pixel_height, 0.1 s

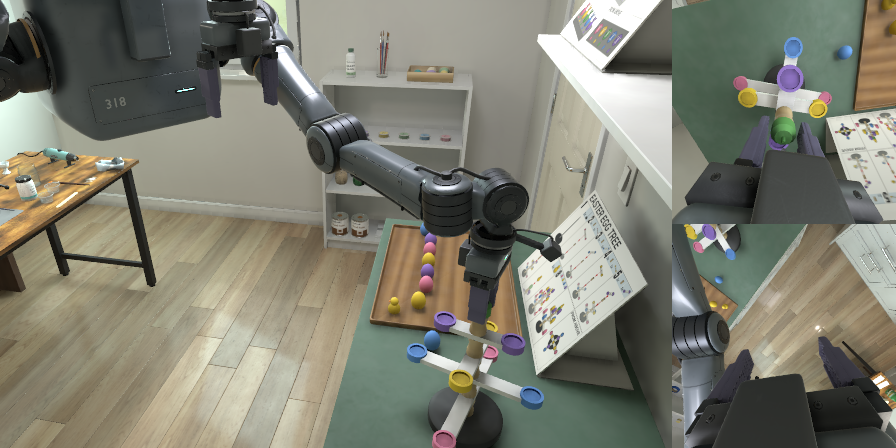R -152 215 802, 0 100 0, -76 0 -65, 94. L 241 538 685, 1 100 0, 53 -1 85, 42. Base. Camera 816, -1 48 88, 100 1 0

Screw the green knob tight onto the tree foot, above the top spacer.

R242101601 L481306278500500500475 B500500500
